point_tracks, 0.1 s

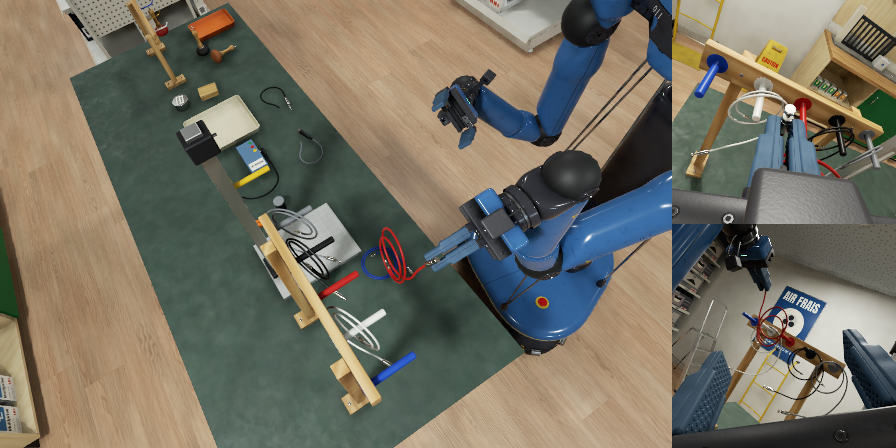R 256 -220 903, -35 58 -74, -63 -73 -27, 94. L 149 53 614, -83 54 14, -53 -84 14, 8. Camera 1091, -12 -47 -87
0: (458.1, 104.0, 0.992)
1: (465.3, 143.6, 0.918)
2: (436.5, 102.8, 0.888)
10: (505.2, 215.0, 0.598)
11: (429.3, 250.7, 0.616)
12: (439.6, 266.4, 0.612)

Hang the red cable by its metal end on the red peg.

10: (498.8, 218.1, 0.597)
11: (424.3, 255.8, 0.615)
12: (431.8, 267.2, 0.612)
